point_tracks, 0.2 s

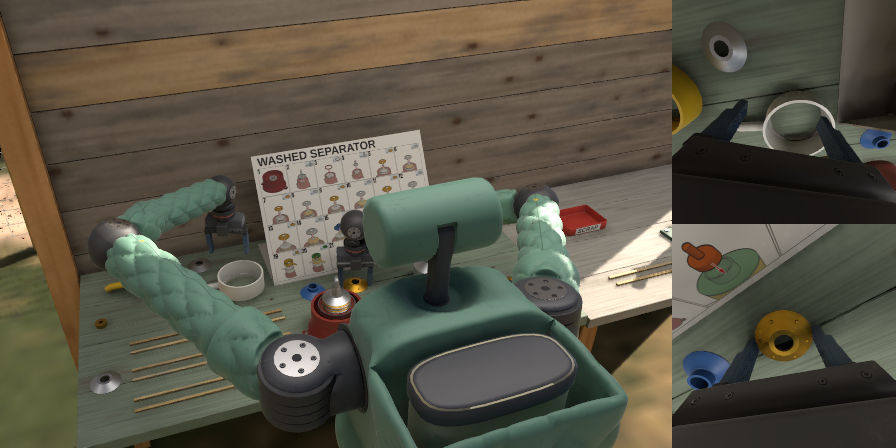R 59 178 1921, 2 84 54, 100 -3 1, 75. L -328 78 1916, 2 84 54, 100 2 -7, 97. Base. Camera 1199, -2 -84 -54
0: (354.3, 249.0, 1.856)
1: (338.9, 281.5, 1.921)
2: (369.8, 280.6, 1.921)
10: (223.3, 215.0, 1.851)
11: (246.7, 248.8, 1.911)
12: (209.1, 247.9, 1.920)
base: (0.000, 0.000, 0.000)

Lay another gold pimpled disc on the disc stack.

0: (354.4, 247.8, 1.854)
1: (340.2, 280.2, 1.918)
2: (368.3, 279.6, 1.919)
10: (209.2, 214.4, 1.879)
11: (232.6, 247.7, 1.940)
12: (195.6, 246.7, 1.948)
